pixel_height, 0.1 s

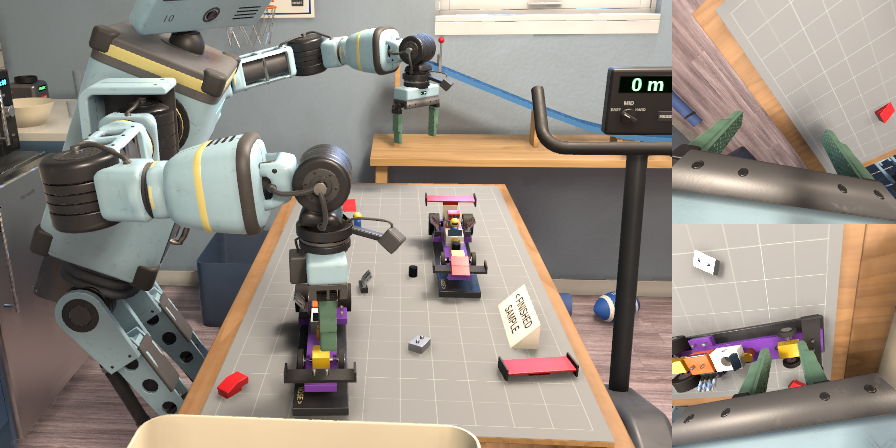R -17 439 806, 1 100 1, 6 1 -100, 38. L 194 385 1723, 0 100 0, -78 0 -63, 110. Base. Camera 528, 0 34 94, 100 1 0

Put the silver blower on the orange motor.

R350323089500476500500 L415134142 B500500500
